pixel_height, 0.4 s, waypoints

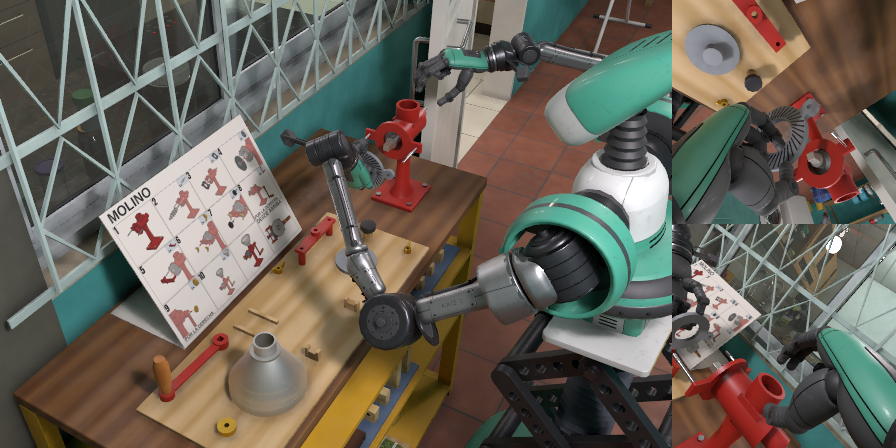R 212 741 1416, -60 80 -3, -80 -60 -5, 50, tips 15 15 124, 24 79 125, 6 80 125, -10 40 66, -21 39 59. L 65 802 1257, 50 8 86, 4 -100 7, 6, tips 17 -31 107, 18 -61 110, 6 -45 62, -10 -43 56, -22 -42 51. Base. Camera 1024, 0 62 79, 100 0 0

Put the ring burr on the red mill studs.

R430092284500500500501t500500500i500500500m500500500r500500500l500500500 L373145223500499500494t501481488i506525479m500501500r499500500l500500500 B500500500
